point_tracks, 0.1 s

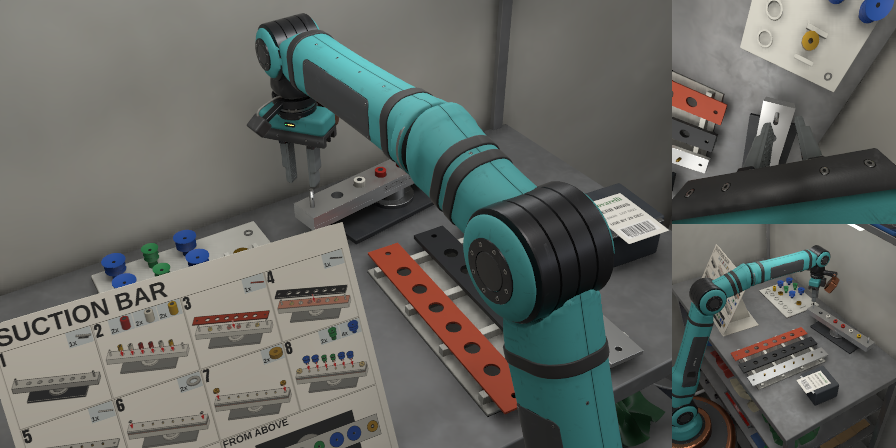R -54 -78 1341, 6 81 58, -91 -20 37, 31. Base. Camera 849, -4 -81 -59
0: (295.2, 108.8, 1.272)
1: (316.0, 177.5, 1.332)
2: (288.1, 172.0, 1.351)
base: (0.000, 0.000, 0.000)

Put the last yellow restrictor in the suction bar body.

0: (252.0, 130.5, 1.239)
1: (274.9, 199.4, 1.301)
2: (245.6, 194.6, 1.317)
